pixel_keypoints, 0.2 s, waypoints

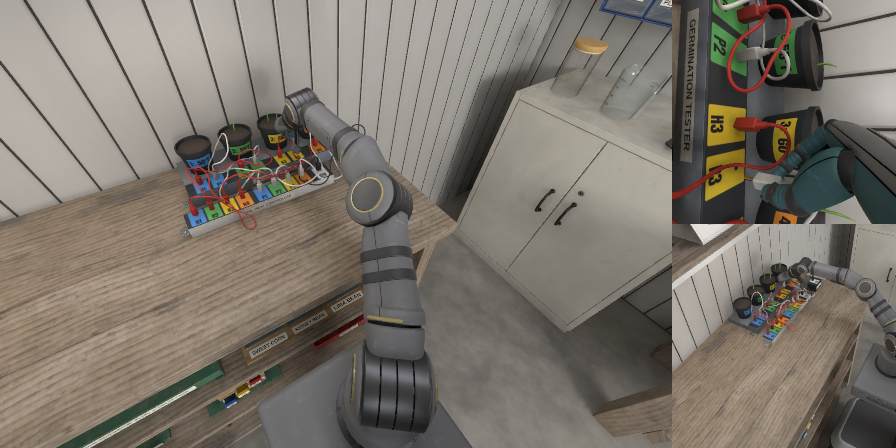R -120 -247 861, 27 19 94, -87 -36 32, 1, tips 14 30 104, 13 49 105, 5 38 52. Base. Head -30 49. Camera 570, 0 -66 -75

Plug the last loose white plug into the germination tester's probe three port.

R436340494457373497454372493t500510497i501491497m500500500 B500500500
